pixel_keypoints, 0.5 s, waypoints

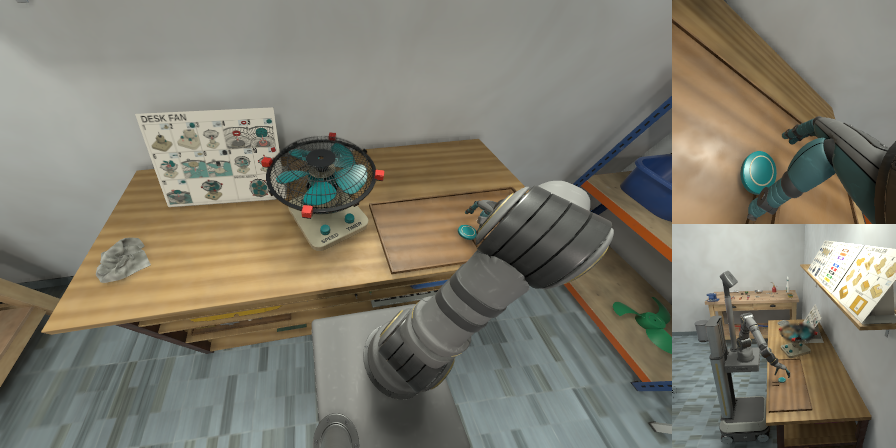R 421 -2 685, -1 61 79, 11 -79 61, 81, tips 12 -11 103, 20 87 105, 5 90 105. Base. Head -9 53. Camera 607, 0 -61 -79

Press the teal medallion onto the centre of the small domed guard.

R653468538635524539628490527t500509501i500496500m500492500 B500500500
